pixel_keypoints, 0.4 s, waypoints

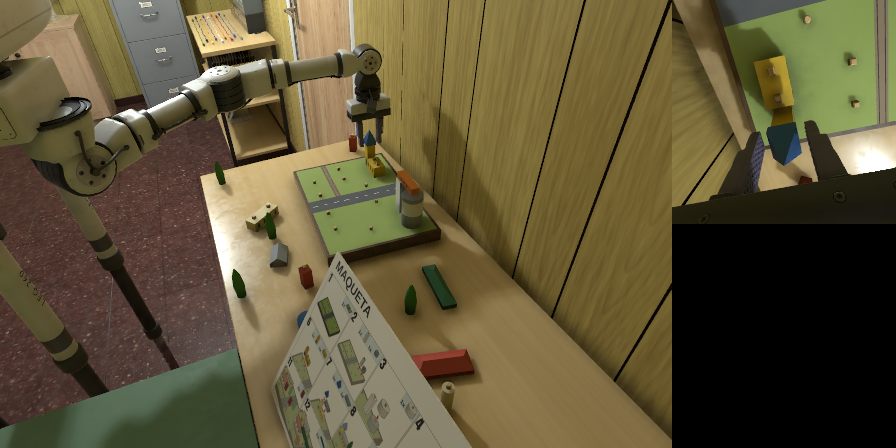R 96 -238 1210, 9 79 60, -96 24 -17, 42. Base. Camera 686, -8 -78 -62

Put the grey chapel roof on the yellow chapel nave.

R531301487543359488522366488 B500500500
